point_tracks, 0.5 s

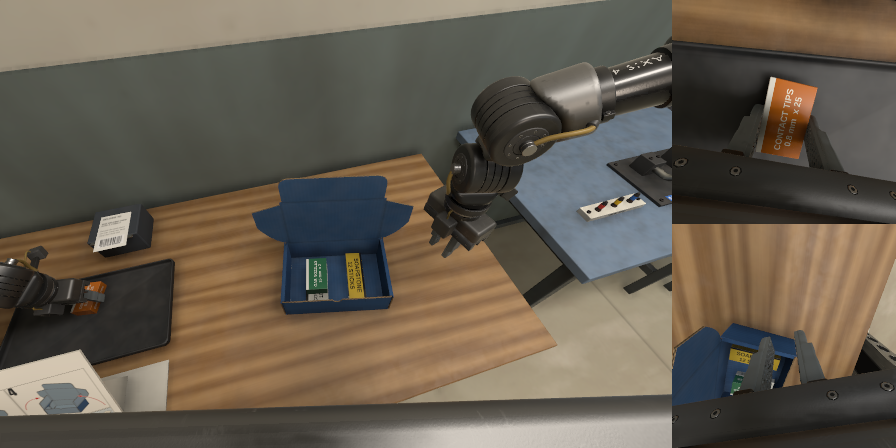R 214 43 582, 0 59 80, 55 67 -50, 24. L -609 184 703, -4 37 93, 99 -11 8, 45. Base. Head -2 53. Camera 696, 0 -60 -80
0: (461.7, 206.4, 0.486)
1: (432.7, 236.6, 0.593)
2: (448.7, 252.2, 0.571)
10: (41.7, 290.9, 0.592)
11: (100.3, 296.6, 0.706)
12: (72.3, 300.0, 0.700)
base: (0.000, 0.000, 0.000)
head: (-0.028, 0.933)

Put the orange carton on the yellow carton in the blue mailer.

0: (461.7, 206.4, 0.486)
1: (432.6, 236.6, 0.593)
2: (448.6, 252.2, 0.571)
10: (19.9, 270.1, 0.525)
11: (86.1, 280.4, 0.639)
12: (59.8, 283.5, 0.634)
